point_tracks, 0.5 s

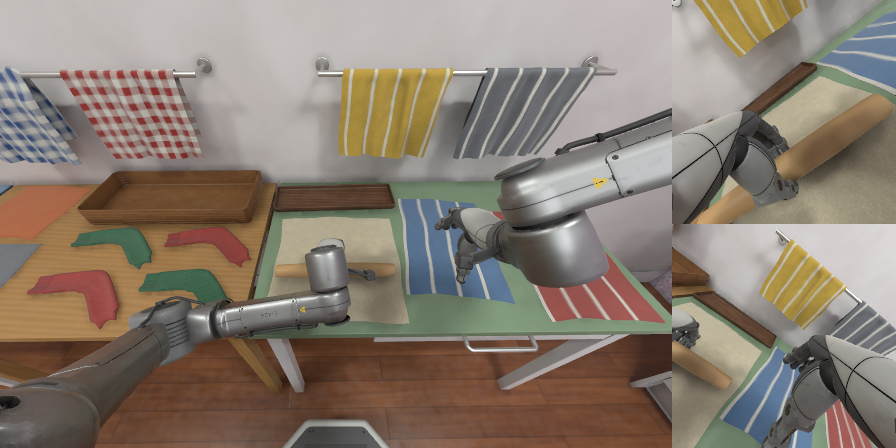R 237 54 524, 0 56 83, 0 -83 56, 104, tips 9 -10 133, 25 112 135, 7 113 135, -11 113 131. L 0 125 704, 0 63 78, 0 78 -63, 36, tips 14 -24 134, 25 -76 135, 6 -76 135, -11 -76 131. Base. Head 0 46. Camera 1427, 0 -70 -72
0: (475.9, 214.8, 0.425)
1: (457.2, 277.1, 0.489)
2: (442.0, 224.2, 0.559)
3: (0.009, -0.010, 0.133)
4: (0.025, 0.112, 0.135)
5: (0.007, 0.113, 0.135)
6: (-0.011, 0.113, 0.131)
10: (334.7, 243.6, 0.611)
11: (334.9, 277.2, 0.686)
12: (334.9, 259.3, 0.722)
13: (0.014, -0.024, 0.134)
14: (0.025, -0.076, 0.135)
15: (0.006, -0.076, 0.135)
16: (-0.011, -0.076, 0.131)
base: (0.000, 0.000, 0.000)
head: (0.000, 0.799)

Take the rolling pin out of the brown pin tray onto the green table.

0: (475.9, 214.8, 0.425)
1: (457.3, 277.1, 0.489)
2: (442.0, 224.2, 0.559)
10: (335.8, 245.2, 0.615)
11: (335.9, 275.9, 0.696)
12: (335.8, 262.9, 0.721)
13: (0.015, -0.052, 0.126)
14: (0.023, -0.061, 0.131)
15: (0.006, -0.068, 0.132)
16: (-0.011, -0.073, 0.130)
